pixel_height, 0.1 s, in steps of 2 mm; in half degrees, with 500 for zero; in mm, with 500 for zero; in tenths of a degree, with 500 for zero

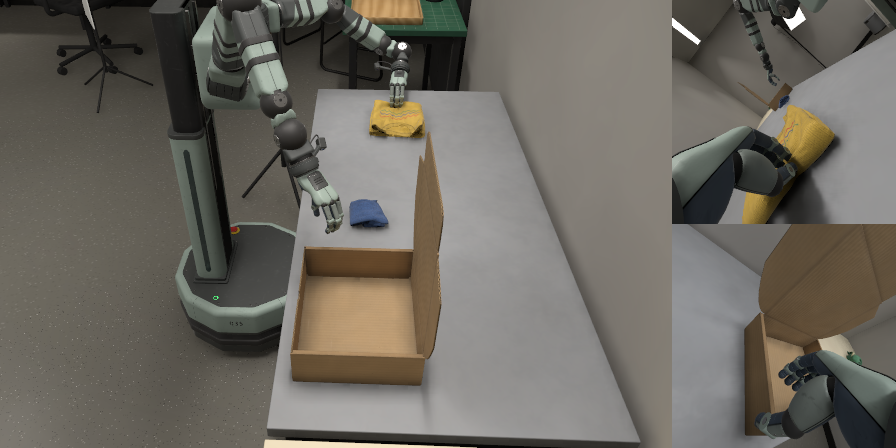R -24 781 992, 0 100 1, 67 0 -74, 50, tips 13 8 104, 17 70 105, 3 71 105, -11 71 102. L 196 904 1783, -6 91 -40, 11 41 91, 0, tips 15 -40 101, 18 -51 105, 3 -49 104, -11 -47 103. Base. Camera 1702, 0 63 78, 100 0 0

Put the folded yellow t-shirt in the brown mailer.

R325218460t500501500i500499500m500499500r500500500 L392103400t501482491i498518493m501507498r500503499 B500500500
